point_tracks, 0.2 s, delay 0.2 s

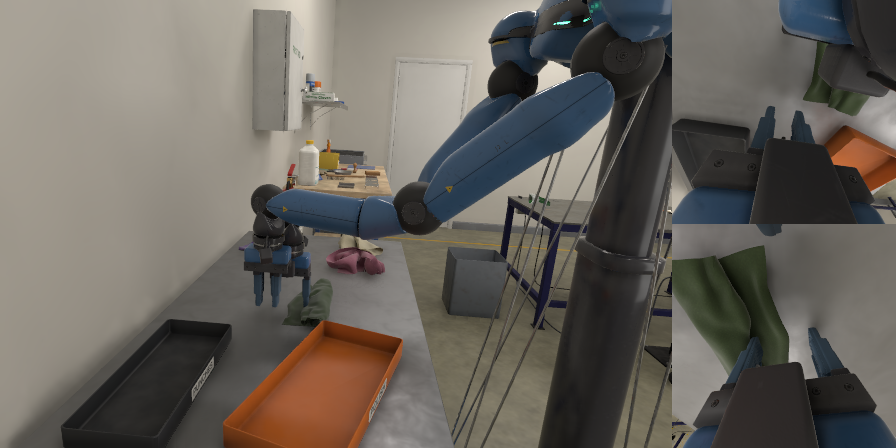R -114 193 1074, -2 97 24, -100 -4 8, 67. L -154 169 951, -5 97 24, 100 7 -7, 26. Base. Camera 469, 5 -97 -24
0: (289.4, 253.9, 1.045)
1: (306.9, 299.9, 1.070)
2: (273.0, 298.1, 1.077)
10: (267.2, 247.3, 0.922)
11: (276.7, 299.2, 0.950)
12: (256.4, 297.5, 0.953)
base: (0.000, 0.000, 0.000)

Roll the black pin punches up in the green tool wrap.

0: (291.4, 256.9, 1.047)
1: (311.4, 302.3, 1.072)
2: (274.7, 301.3, 1.080)
10: (266.9, 247.5, 0.922)
11: (276.5, 299.3, 0.950)
12: (256.1, 297.7, 0.953)
